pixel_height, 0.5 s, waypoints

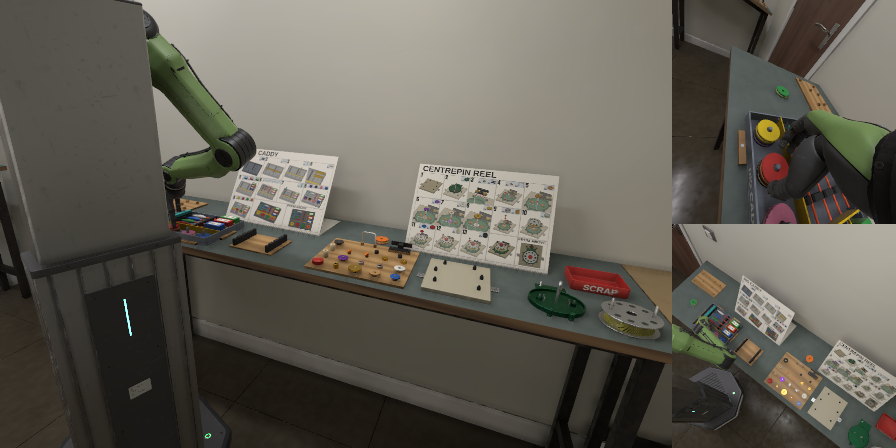R -557 408 1178, 1 100 1, -54 0 84, 50, tips 15 14 124, 24 79 125, 6 80 125, -10 40 64. Base. Camera 455, 1 32 95, 100 -3 0

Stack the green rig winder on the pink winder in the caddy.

R169206070509506493508t500496500i500505500m500504500r500500501 B500500500
